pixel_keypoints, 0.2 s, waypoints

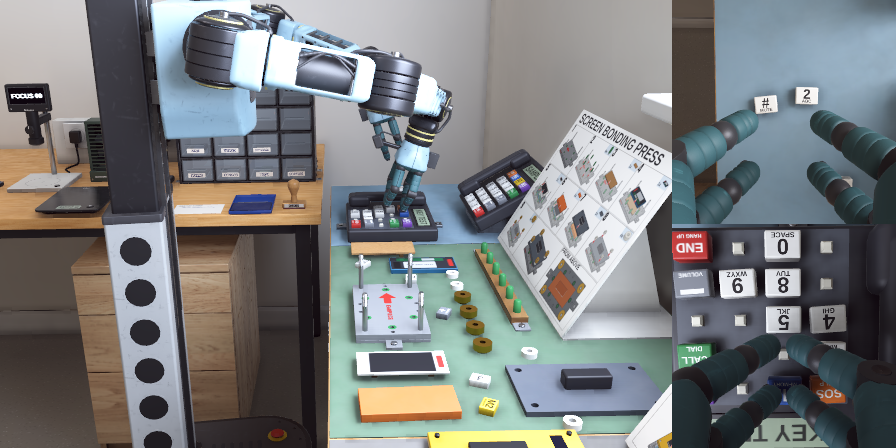R 128 -48 1480, -30 90 31, 0 -33 94, 3, tips 19 -10 131, 19 9 131, -19 9 131, -19 -9 131. L 140 -181 1708, 32 89 31, 0 33 -94, 30, tips 19 23 131, 19 -23 131, -19 -24 131, -19 23 131. Base. Camera 501, -2 -94 -33

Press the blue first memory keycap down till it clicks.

R577394503559475500558470504t500500499i500500500m500500500r500500500 L541320500556393498555385502t500499500i500500500m500500500r500500500 B500500500
